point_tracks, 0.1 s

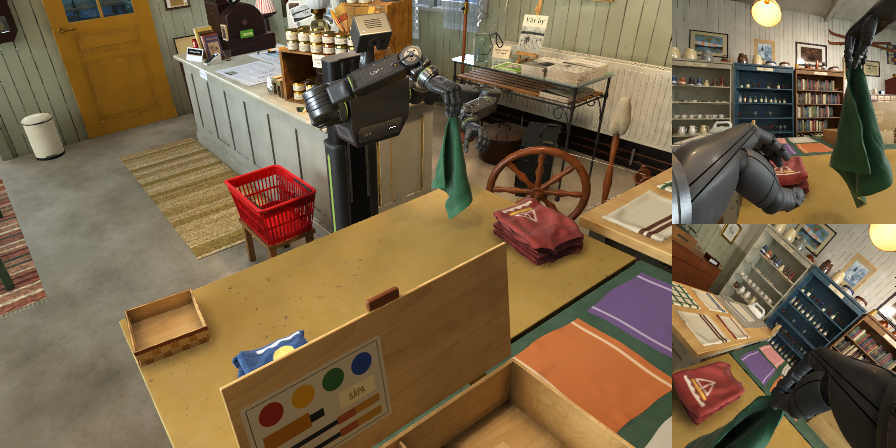R 346 -322 1463, 31 91 27, 63 1 -78, 0, tips 13 34 105, 18 43 106, 4 42 105, -11 39 102, -23 39 92. L 461 -256 1710, -30 89 -34, -57 12 81, 35, tips 13 -16 104, 18 -63 105, 4 -63 105, -10 -64 102, -23 -66 91. Base. Camera 888, -8 -85 -52
0: (444.2, 70.3, 1.431)
1: (451.9, 112.1, 1.471)
2: (457.5, 111.0, 1.456)
3: (0.013, 0.034, 0.105)
4: (0.018, 0.043, 0.106)
5: (0.004, 0.042, 0.105)
6: (-0.011, 0.039, 0.102)
7: (-0.023, 0.039, 0.092)
10: (478.7, 118.0, 1.750)
11: (465.1, 149.1, 1.732)
12: (477.9, 145.3, 1.687)
13: (0.013, -0.016, 0.104)
14: (0.018, -0.063, 0.105)
15: (0.004, -0.063, 0.105)
16: (-0.010, -0.064, 0.102)
17: (-0.023, -0.066, 0.091)
base: (0.000, 0.000, 0.000)

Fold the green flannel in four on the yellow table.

0: (446.2, 69.6, 1.428)
1: (453.1, 111.8, 1.466)
2: (458.4, 110.8, 1.449)
3: (0.020, 0.074, 0.077)
4: (0.015, 0.019, 0.093)
5: (0.004, 0.030, 0.098)
7: (-0.023, 0.040, 0.091)
10: (476.6, 121.3, 1.751)
11: (463.5, 151.2, 1.721)
12: (477.5, 147.3, 1.681)
13: (0.013, -0.015, 0.104)
15: (0.003, -0.062, 0.105)
17: (-0.023, -0.065, 0.091)
